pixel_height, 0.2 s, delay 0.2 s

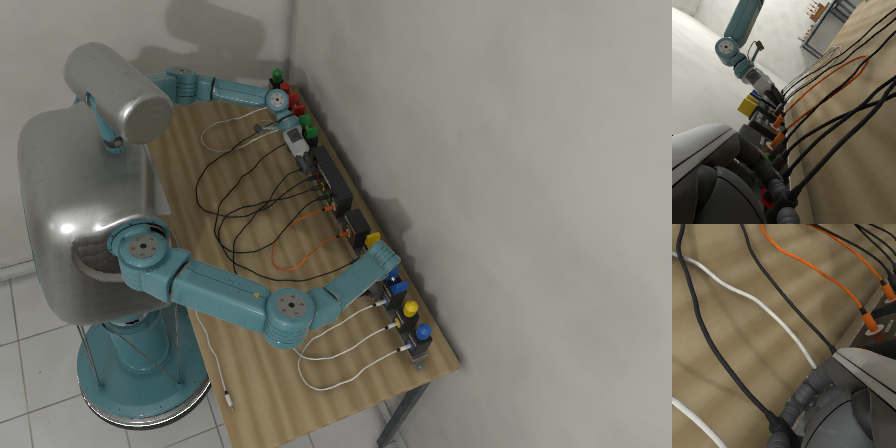R 235 1243 705, 35 90 -25, -38 38 84, 1, tips 18 35 106, 19 57 108, 7 45 63. L 49 1243 1115, 35 91 -23, -40 37 84, 1, tips 18 -35 105, 19 -57 107, 6 -45 63. Base. Camera 1295, 9 80 60, 99 -11 0

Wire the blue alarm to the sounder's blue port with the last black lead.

R377290055500500500499t502523486i505477482m500500499 L310168054500499500499t502479488i505522483m500500500 B500500500
